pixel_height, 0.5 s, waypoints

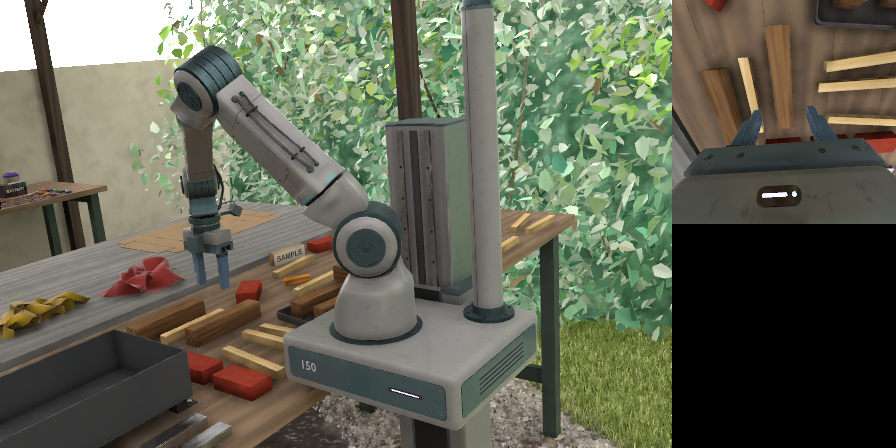R -317 459 1443, 0 100 -1, 79 0 -61, 64. Base. Camera 585, -2 24 97, 100 9 0

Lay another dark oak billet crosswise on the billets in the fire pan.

R221312044500501501500 B500500500
